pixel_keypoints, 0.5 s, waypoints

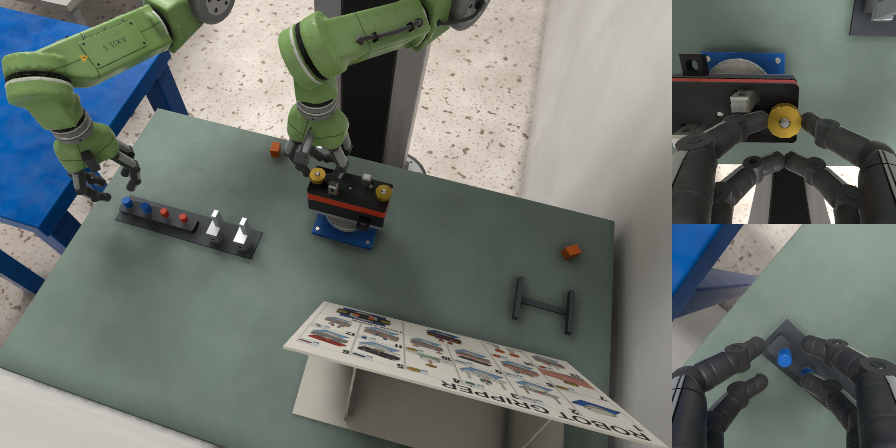R -411 -76 869, 0 48 88, 88 -42 23, 29, tips 19 -23 146, 18 22 146, -18 22 147, -18 -23 147. L -27 -104 825, 1 48 88, -95 -26 15, 25, tips 19 20 147, 18 -20 147, -18 -6 142, -18 7 143. Base. Camera 1603, -1 -48 -88

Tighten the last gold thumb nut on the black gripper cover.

R249377500265446499293429501t500500500i500500500m500500500r500500500 L469346498462429483485401513t500506499i500494499m500486502r500514503 B500500500
